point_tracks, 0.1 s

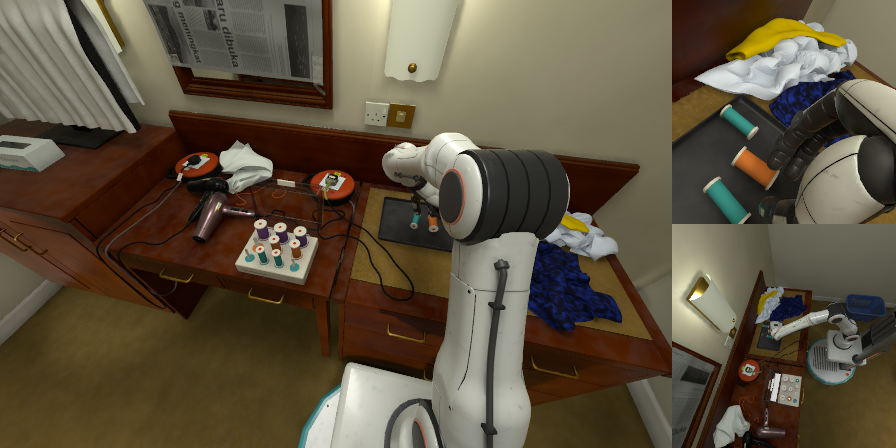R 317 -47 900, 4 53 85, 100 -2 -3, 28, tips 21 42 176, 34 91 178, 9 92 178, -14 57 94, -31 55 85. Base. Head 13 48. Camera 747, 0 -67 -74
0: (435.0, 187.7, 0.799)
1: (418.1, 209.9, 0.901)
2: (431.9, 209.6, 0.900)
3: (0.021, 0.042, 0.176)
4: (0.034, 0.091, 0.178)
5: (0.009, 0.092, 0.178)
6: (-0.014, 0.057, 0.094)
7: (-0.031, 0.055, 0.085)
base: (0.000, 0.000, 0.000)
head: (0.221, 0.836)

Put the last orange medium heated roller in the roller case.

0: (446.2, 191.5, 0.813)
1: (427.9, 210.4, 0.921)
2: (441.8, 211.6, 0.916)
4: (0.034, 0.090, 0.178)
7: (-0.030, 0.055, 0.084)
